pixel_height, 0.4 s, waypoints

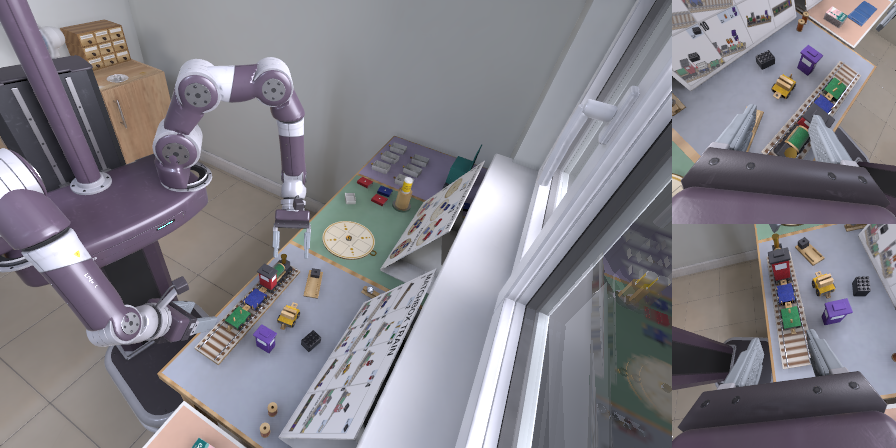R -247 747 465, 36 73 58, 85 -1 -52, 62. L -55 761 686, 3 69 -72, -100 0 -5, 74. Base. Camera 891, 6 68 73, 100 -9 0

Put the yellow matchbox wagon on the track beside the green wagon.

R145346164500502502500 L287289106509535498500
